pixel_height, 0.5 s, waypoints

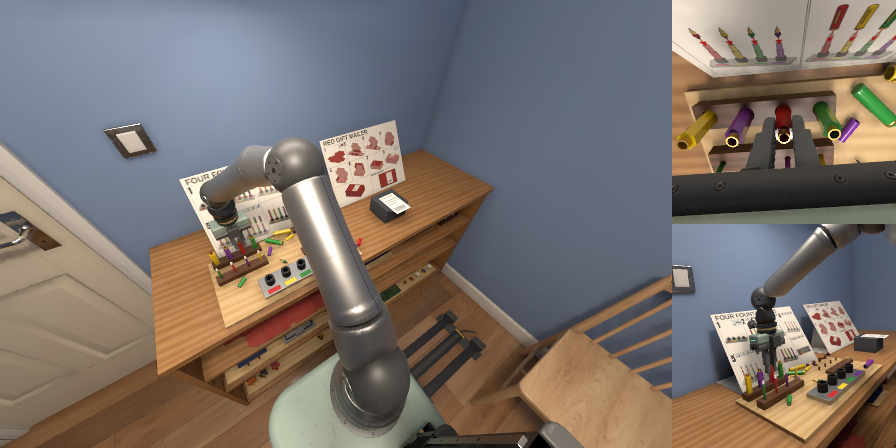R -339 613 501, 0 100 0, 84 0 54, 15. Base. Camera 689, 0 71 70, 100 0 0

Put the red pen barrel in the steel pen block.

R235236116500500500495 B500500500
